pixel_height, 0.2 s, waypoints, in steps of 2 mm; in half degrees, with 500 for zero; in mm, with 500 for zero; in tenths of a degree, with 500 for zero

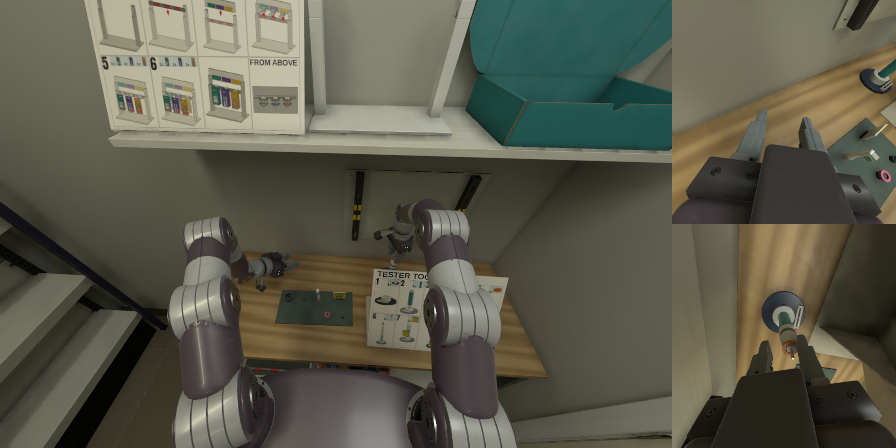R 233 710 542, 0 100 -1, 32 -1 -95, 36. L -183 757 554, 56 55 61, 73 0 -68, 46. Base. Camera 1739, 0 70 71, 100 0 0

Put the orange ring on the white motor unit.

R394255515 L290259491 B500500500
